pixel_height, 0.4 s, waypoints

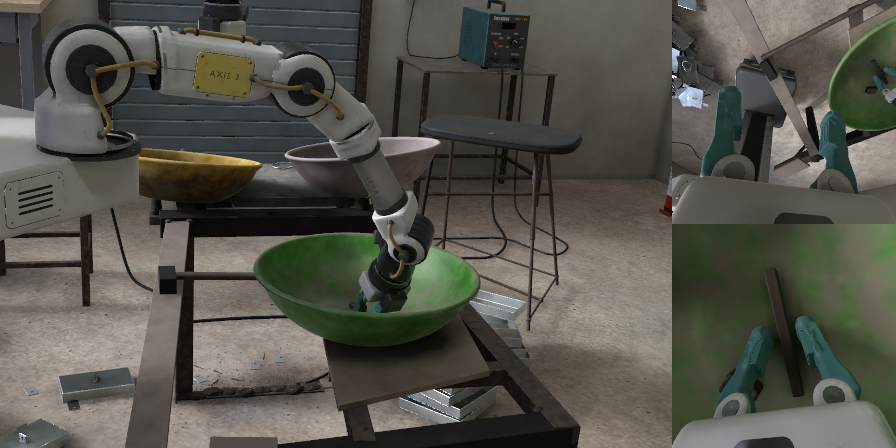R 90 599 1375, -25 85 47, 88 1 47, 22. L -189 245 1581, 0 100 0, 85 0 -53, 72. Camera 620, 2 31 95, 100 -6 0

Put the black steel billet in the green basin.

R368296049500500500504 L220071374500500500500
